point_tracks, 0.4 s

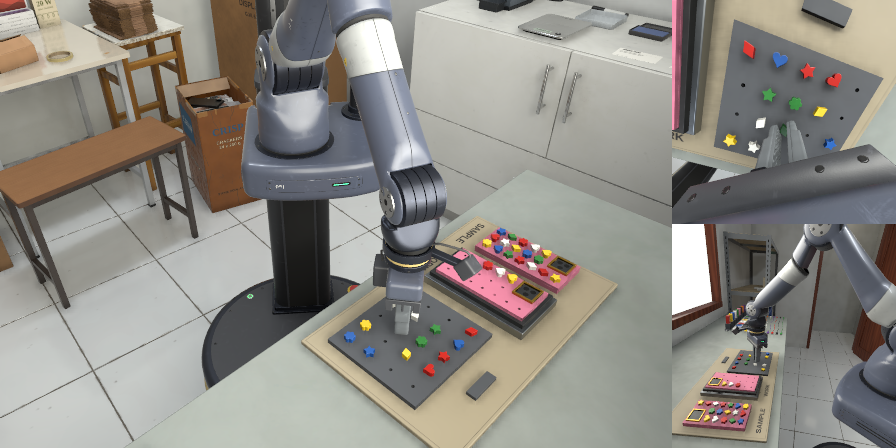R 99 145 846, 1 81 59, -17 58 -80, 11. Base. Camera 1470, -1 -81 -59
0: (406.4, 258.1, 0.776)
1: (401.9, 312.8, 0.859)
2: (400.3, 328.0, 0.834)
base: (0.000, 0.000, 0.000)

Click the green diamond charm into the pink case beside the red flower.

0: (413.6, 239.2, 0.767)
1: (408.5, 298.8, 0.846)
2: (406.8, 308.3, 0.830)
